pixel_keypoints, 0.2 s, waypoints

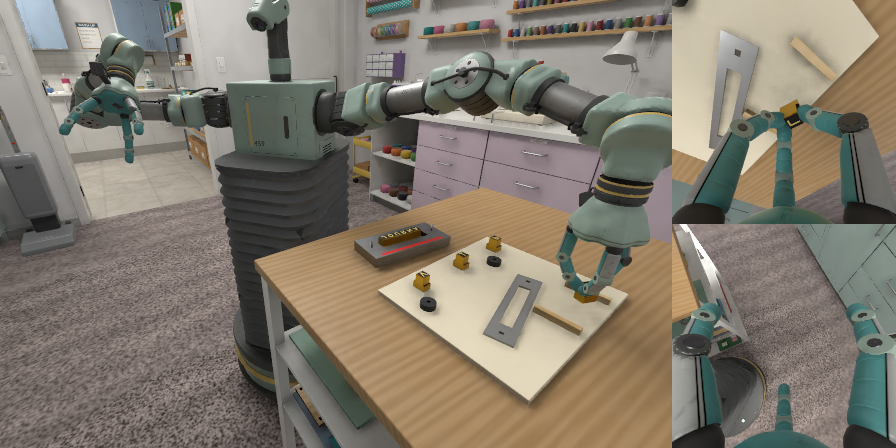R -501 -189 730, 9 95 -29, -92 19 34, 142, tips 0 -82 147, 71 41 147, -71 41 147. L 399 99 525, 1 90 43, 98 -10 19, 9, tips 0 26 146, 5 -3 145, -5 -2 145. Base. Camera 1166, -1 -90 -43

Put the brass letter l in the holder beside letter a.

R283306500303357500253388500 L725441582714539569694538582t500479491i477513481m524514480 B500500500
